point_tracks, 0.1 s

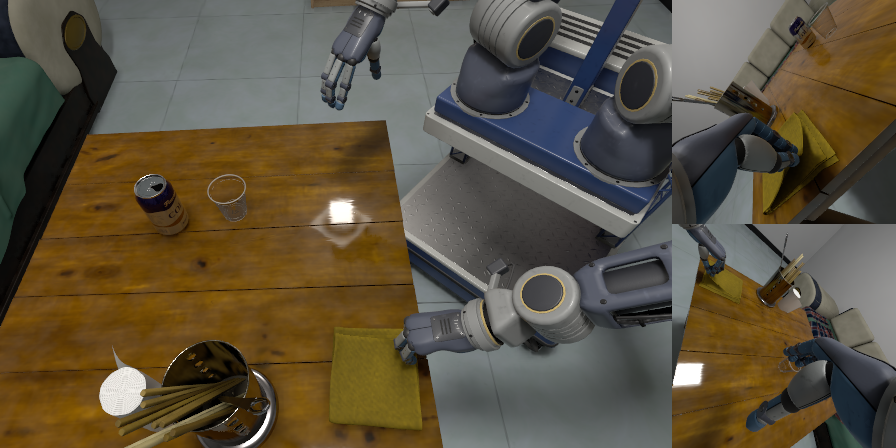R 35 -225 669, 2 57 82, -67 62 -41, 81, tips 13 -10 103, 18 89 104, 3 90 105, -11 90 102. L 112 180 607, -19 56 80, 98 9 17, 0, tips 11 -34 105, 16 -42 105, 4 -42 106, -11 -38 102. Camera 1217, -2 -57 -82
0: (358.2, 15.0, 0.570)
1: (375.6, 73.1, 0.689)
2: (336.0, 102.1, 0.648)
3: (0.013, -0.010, 0.103)
4: (0.018, 0.089, 0.104)
5: (0.003, 0.090, 0.105)
6: (-0.011, 0.090, 0.102)
10: (441.8, 311.7, 0.511)
11: (415.8, 342.9, 0.609)
12: (403.2, 342.3, 0.606)
13: (0.011, -0.034, 0.105)
14: (0.016, -0.042, 0.105)
15: (0.004, -0.042, 0.106)
16: (-0.011, -0.038, 0.102)

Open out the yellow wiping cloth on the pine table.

0: (358.1, 15.1, 0.571)
1: (375.5, 73.2, 0.690)
2: (335.9, 102.2, 0.648)
13: (0.014, -0.051, 0.099)
14: (0.016, -0.032, 0.102)
15: (0.004, -0.037, 0.103)
16: (-0.011, -0.039, 0.103)
